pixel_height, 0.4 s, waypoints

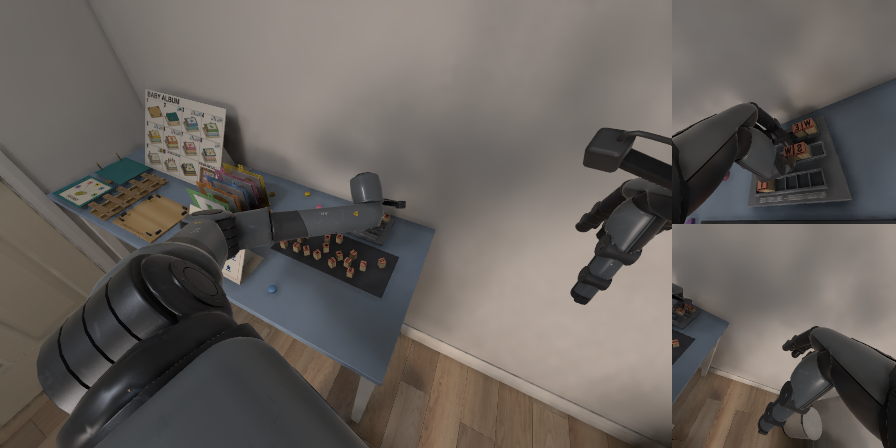R 294 238 181, 0 100 0, 65 0 76, 96, tips 17 -13 122, 29 106 123, 6 107 125, -18 107 121. L 111 578 591, 3 100 0, -16 1 -99, 4, tips 17 -32 123, 25 -60 125, 6 -45 63, -14 -43 57. Camera 621, 0 72 70, 100 0 0

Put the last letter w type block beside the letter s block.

R591255382 L370217042500500500505t500504500i500496500m500500500r500501501
